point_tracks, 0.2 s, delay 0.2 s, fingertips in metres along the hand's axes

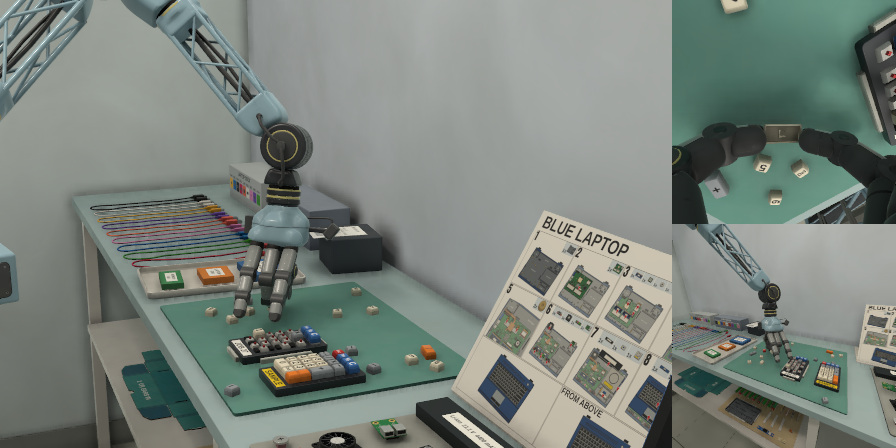R -107 141 1655, -8 99 7, -21 5 -98, 27, tips 0 -27 158, 30 111 167, 0 23 160, -30 110 168. Camera 561, -1 -97 -24
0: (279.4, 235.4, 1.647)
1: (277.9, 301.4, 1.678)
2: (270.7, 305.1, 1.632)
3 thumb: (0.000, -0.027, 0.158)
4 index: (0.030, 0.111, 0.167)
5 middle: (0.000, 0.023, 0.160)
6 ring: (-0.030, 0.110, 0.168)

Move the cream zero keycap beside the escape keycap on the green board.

0: (321.6, 241.1, 1.682)
1: (292.0, 297.4, 1.715)
2: (287.7, 299.9, 1.683)
3 thumb: (0.000, -0.026, 0.157)
5 middle: (0.000, 0.019, 0.158)
6 ring: (-0.030, 0.111, 0.167)
